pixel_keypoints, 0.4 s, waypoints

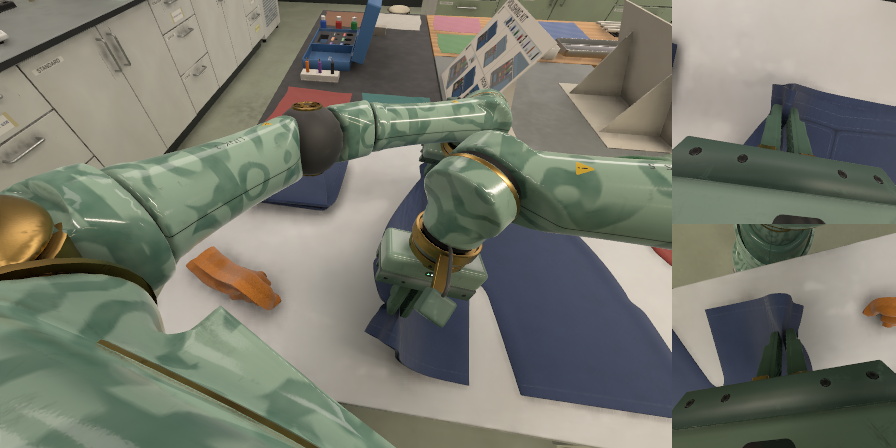R 89 115 381, -18 71 68, -97 -22 -3, 8. L 228 -126 644, -5 22 98, 98 21 0, 9. Base. Head 35 52. Camera 1327, 0 -61 -79

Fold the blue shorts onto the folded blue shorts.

R617528458584618468562611465 L624382488602420491593416490
